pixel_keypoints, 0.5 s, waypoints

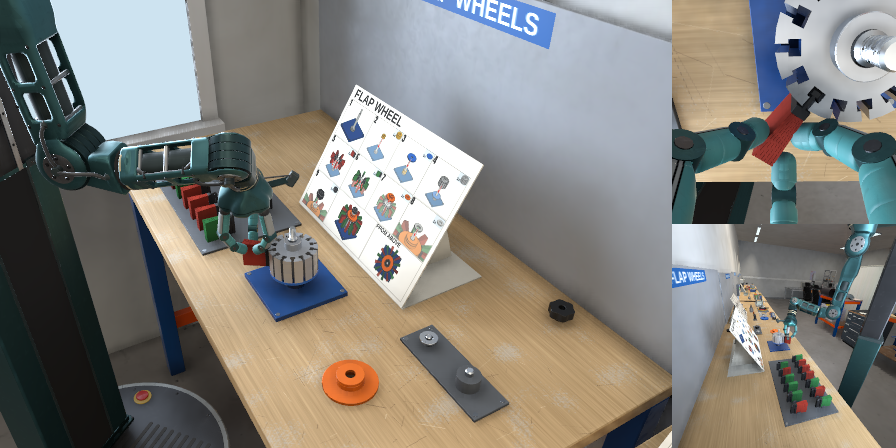R -159 38 1141, 0 80 61, -6 60 -79, 17, tips 0 -21 153, 13 7 151, -13 8 151. Base. Camera 765, 0 -83 -56

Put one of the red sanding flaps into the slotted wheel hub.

R407425501414492508410521492t500491499i513507501m490506501 B500500500
